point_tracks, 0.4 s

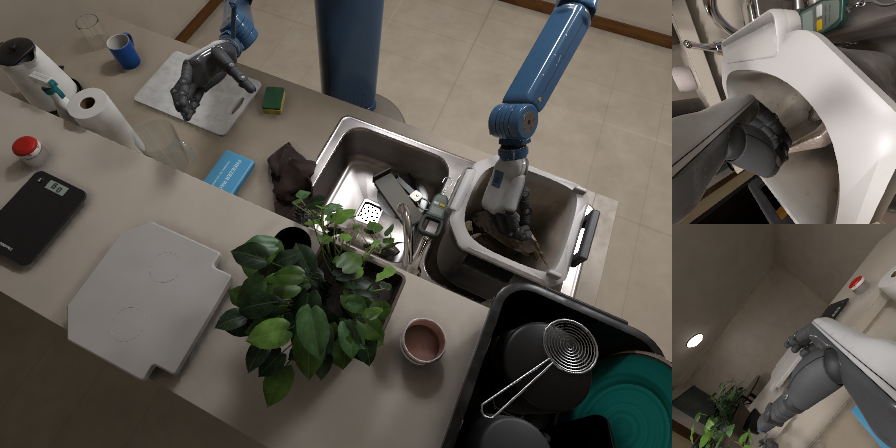R -288 -311 974, 39 81 -44, -92 32 -23, 136, tips 21 -16 175, 30 148 177, 6 149 178, -18 150 173, -40 147 146. L 494 -9 1053, 72 58 38, 66 -74 -13, 0, tips 20 -71 166, 29 -81 174, 6 -84 175, -17 -95 172, -39 -105 155. Camera 1242, -2 -42 -91
0: (203.3, 62.8, 1.027)
1: (247.0, 86.5, 0.992)
2: (183.2, 102.6, 0.956)
3: (0.021, -0.016, 0.175)
4: (0.030, 0.148, 0.177)
5: (0.006, 0.149, 0.178)
6: (-0.018, 0.150, 0.173)
7: (-0.040, 0.147, 0.146)
10: (498.4, 191.7, 1.006)
11: (527.1, 216.8, 1.051)
12: (521.5, 222.5, 1.054)
13: (0.020, -0.071, 0.166)
14: (0.029, -0.081, 0.174)
15: (0.006, -0.084, 0.175)
16: (-0.017, -0.095, 0.172)
17: (-0.039, -0.105, 0.155)

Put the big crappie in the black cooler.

0: (203.7, 63.5, 1.026)
1: (247.5, 87.2, 0.992)
2: (183.7, 103.3, 0.956)
3: (0.021, -0.015, 0.175)
10: (500.3, 191.3, 1.001)
11: (531.8, 213.7, 1.045)
12: (521.3, 224.4, 1.050)
13: (0.021, -0.052, 0.176)
14: (0.029, -0.095, 0.178)
15: (0.006, -0.085, 0.178)
16: (-0.018, -0.090, 0.173)
17: (-0.039, -0.098, 0.155)
